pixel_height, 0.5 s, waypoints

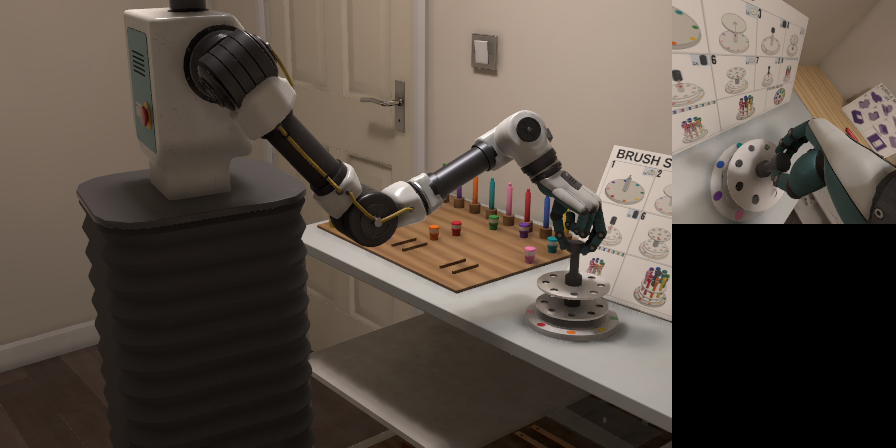R 410 539 1443, -1 100 1, 90 1 -44, 22, tips 15 28 124, 24 64 125, 5 64 125, -10 41 58, -22 41 53. Base. Camera 691, -1 32 95, 100 3 0

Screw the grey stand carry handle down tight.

R575243152498612501486t503520494i498488496m500490496r500500498l500501498 B500500500
